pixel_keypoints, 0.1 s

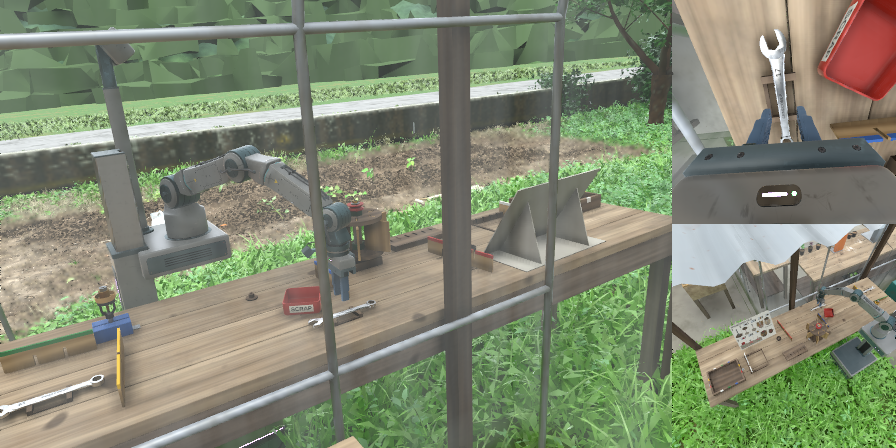R 15 195 1381, 8 95 29, -45 -23 86, 36. Base. Camera 1464, -9 -95 -29

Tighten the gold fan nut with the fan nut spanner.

R497553497504617500497608495 B500500500
